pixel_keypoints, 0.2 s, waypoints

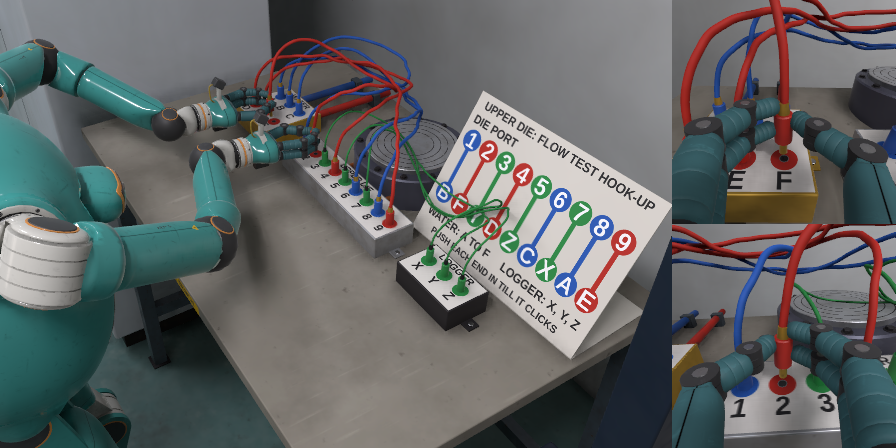R -54 -190 1577, 87 -28 41, 50 54 -68, 8, tips 0 -14 145, 12 10 146, -12 12 147. L -156 -277 1681, 85 -28 45, 52 57 -63, 8, tips 0 13 144, 12 -11 145, -12 -13 146. Base. Camera 1830, 0 -77 -64

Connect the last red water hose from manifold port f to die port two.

R423384501472362499476369502t500529484i500480490m500476488 L383335500433320502429313499t500474485i500520490m500522490
